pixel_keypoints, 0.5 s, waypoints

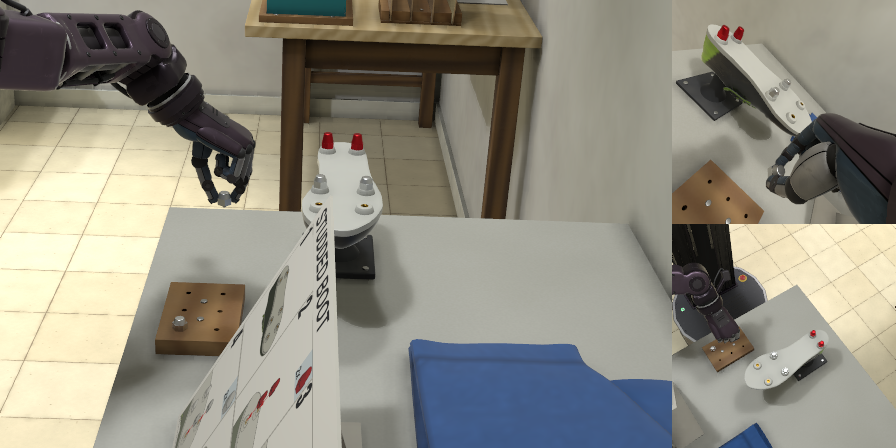R -128 -35 1294, -4 90 43, 99 -1 11, 5, tips 13 27 104, 13 50 105, 6 38 53, -9 35 48, -18 35 43. Base. Camera 1499, 4 -90 -43

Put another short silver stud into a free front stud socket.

R485260497473409498490409497t501509498i501492497m500500500r500500500l500500500 B500500500
